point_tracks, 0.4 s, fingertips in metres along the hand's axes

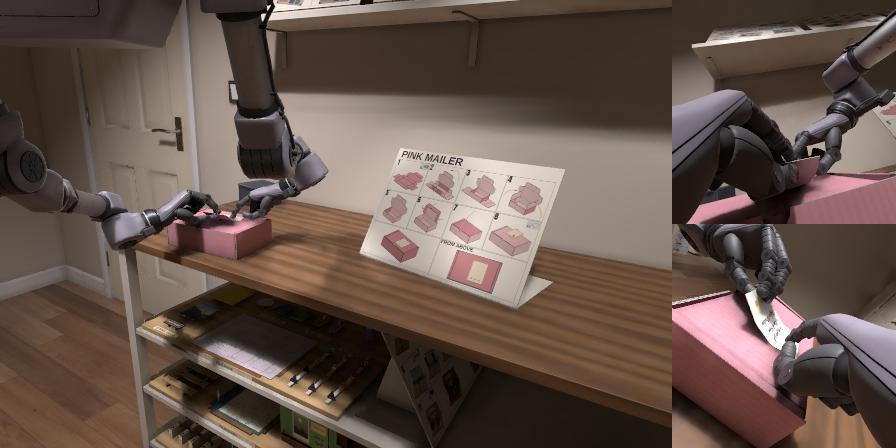R -217 2 1229, -27 89 37, -90 -38 24, 0, tips 33 78 95, 27 114 119, 5 40 64, -11 38 59, -27 36 55. L -313 -28 1167, 84 27 46, -21 96 -19, 0, tips 16 -38 123, 21 -52 124, 5 -51 124, -12 -43 56, -28 -41 51. Base. Camera 1217, 2 -96 -29
0: (265.0, 183.2, 1.185)
1: (258.5, 225.2, 1.227)
2: (252.2, 222.4, 1.231)
3 thumb: (0.033, 0.078, 0.095)
4 index: (0.027, 0.114, 0.119)
5 middle: (0.005, 0.040, 0.064)
6 ring: (-0.011, 0.038, 0.059)
7 little: (-0.027, 0.036, 0.055)
10: (166.7, 198.4, 1.112)
11: (212.9, 216.0, 1.165)
12: (214.9, 208.6, 1.169)
13 thumb: (0.016, -0.038, 0.123)
14 index: (0.021, -0.052, 0.124)
15 middle: (0.005, -0.051, 0.124)
16 ring: (-0.012, -0.043, 0.056)
17 little: (-0.028, -0.041, 0.051)
base: (0.000, 0.000, 0.000)

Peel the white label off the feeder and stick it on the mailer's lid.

0: (263.5, 185.7, 1.186)
1: (258.6, 228.1, 1.227)
2: (252.3, 225.5, 1.232)
3 thumb: (0.033, 0.079, 0.094)
4 index: (0.025, 0.097, 0.125)
5 middle: (0.005, 0.040, 0.065)
7 little: (-0.027, 0.036, 0.054)
10: (166.2, 198.5, 1.111)
11: (212.1, 217.6, 1.164)
12: (214.9, 207.3, 1.169)
13 thumb: (0.016, -0.033, 0.123)
14 index: (0.021, -0.057, 0.124)
15 middle: (0.005, -0.056, 0.124)
